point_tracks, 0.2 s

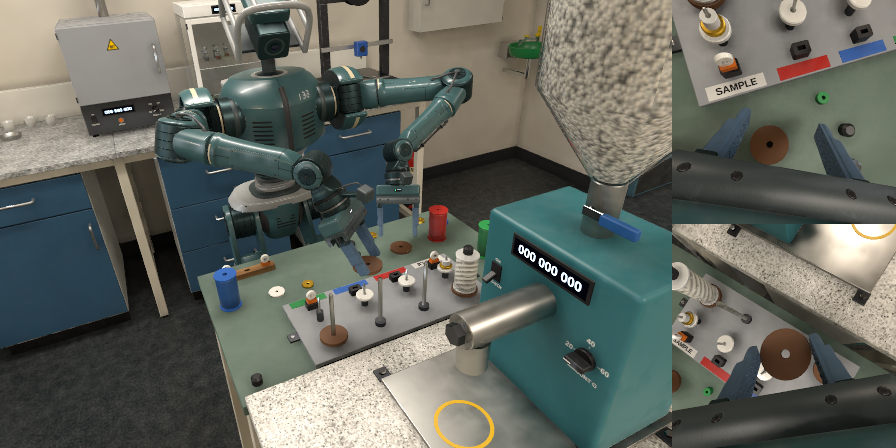R 63 71 934, 51 82 26, -37 48 -80, 58. L 161 20 1233, 0 100 0, -99 0 11, 76. Base. Camera 709, -5 -87 -50
0: (336.2, 208.5, 0.902)
1: (373.2, 248.7, 0.965)
2: (360.9, 270.1, 0.903)
10: (396.8, 184.6, 1.233)
11: (378.5, 230.8, 1.238)
12: (415.6, 230.8, 1.228)
base: (0.000, 0.000, 0.000)

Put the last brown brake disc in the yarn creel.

0: (348.3, 212.0, 0.909)
1: (383.5, 252.7, 0.969)
2: (374.1, 271.4, 0.914)
10: (400.0, 187.5, 1.263)
11: (381.7, 232.6, 1.269)
12: (418.6, 232.5, 1.258)
